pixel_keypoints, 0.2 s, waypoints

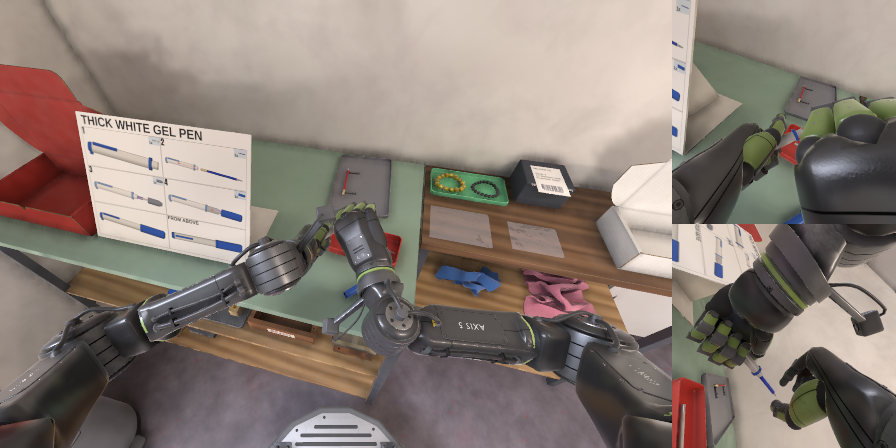R 46 -10 543, 24 -37 90, -59 -79 -17, 11, tips 15 28 124, 15 65 125, 6 43 74, -9 40 66, -21 39 60. L 3 59 600, 64 35 68, 43 57 -70, 0, tips 54 -100 78, 23 -46 56, 6 -44 53, -12 -42 46, -29 -42 45. Base. Head 0 49. Camera 570, 0 -66 -75

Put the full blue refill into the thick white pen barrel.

R520538484532511496519491497t500500500i499500500m500500500r500500500l500500500 L459512500502544500498535500t500500500i500498499m500498500r500499499l500499499 B500500500 E497495
